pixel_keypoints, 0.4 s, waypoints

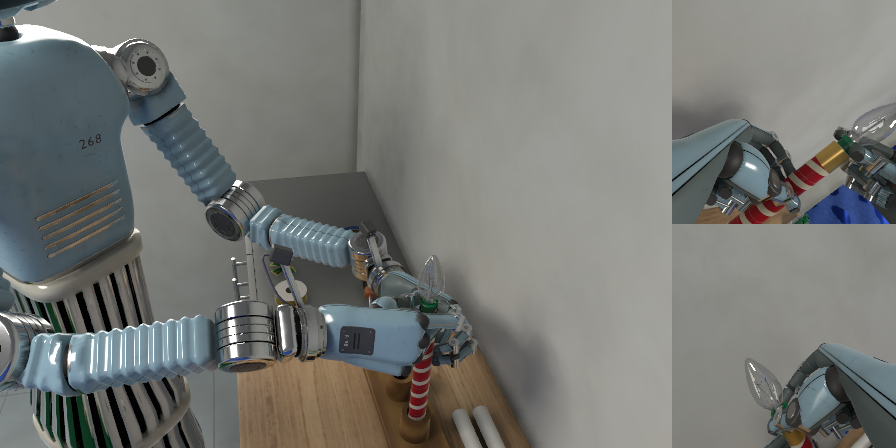R 121 104 742, 42 -19 89, 91 17 -39, 0, tips 17 71 127, 16 106 127, 7 65 72, -10 64 57, -22 63 51. L 128 174 805, -41 52 -75, -91 -23 34, 21, tips 16 -70 128, 26 -108 128, 7 -108 128, -10 -65 57, -22 -62 51. Camera 791, 0 -83 -56

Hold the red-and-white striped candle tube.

R562669500581614502601622498t500492499i501509500m500500504r500499506l501498504 L611605500580677497598686504t501494499i499504499m500503499r500500500l501500500
